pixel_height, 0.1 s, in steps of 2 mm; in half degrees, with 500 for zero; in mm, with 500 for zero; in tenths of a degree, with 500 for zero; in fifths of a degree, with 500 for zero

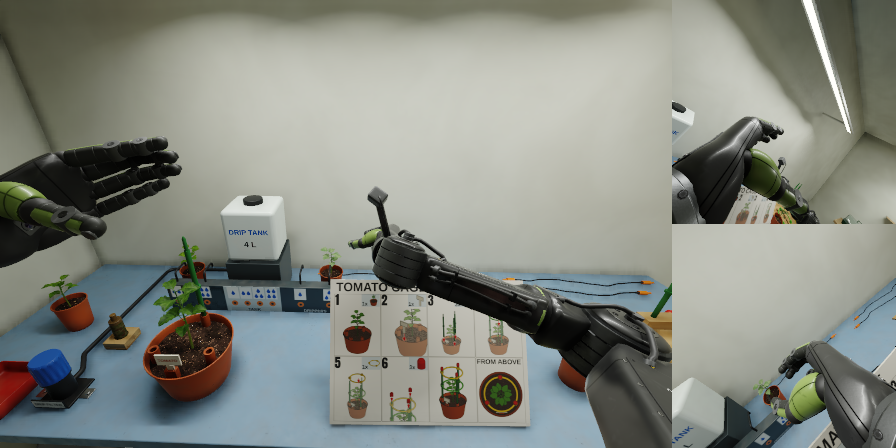R 58 294 545, -57 44 69, 77 1 63, 37, tips 13 21 124, 21 73 125, 4 73 126, -10 40 66, -21 39 60. L -189 71 242, 100 -7 -2, 0 34 -94, 96, tips 15 12 123, 21 -106 124, 4 -106 125, -13 -107 122, -28 -104 102. Base. Head -18 25. Camera 1451, 0 43 90, 100 0 0

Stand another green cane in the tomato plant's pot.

R384238578500511500501t500499500i500500500m500500500r499500500l501500500 L129180690
